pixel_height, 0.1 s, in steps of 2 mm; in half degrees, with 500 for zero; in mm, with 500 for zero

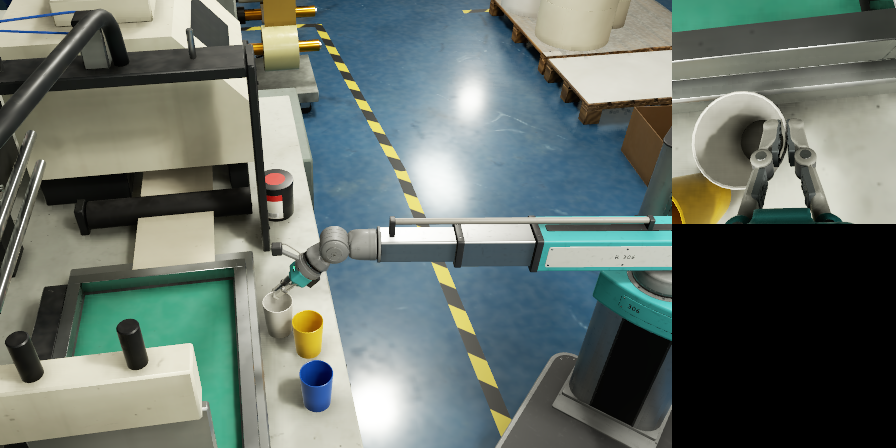R -142 1154 1159, -70 71 -8, -11 1 99, 4. Camera 2117, 0 63 78, 100 0 0

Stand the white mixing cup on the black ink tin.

R276291482500500500496
